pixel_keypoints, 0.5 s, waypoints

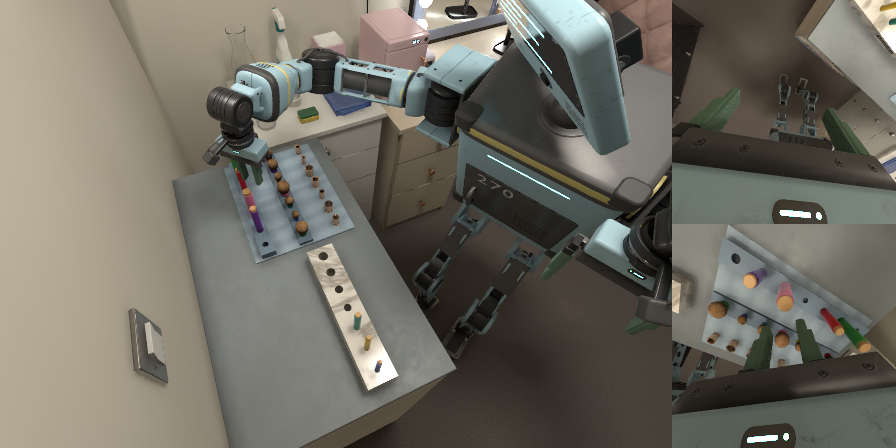R -214 -119 888, 1 58 82, -91 -32 24, 32. L 367 105 502, 1 57 82, -73 -56 40, 110. Base. Camera 818, -1 -58 -82

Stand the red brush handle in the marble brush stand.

R387347565407405558391397557 L813544500709566500801653499 B500500500
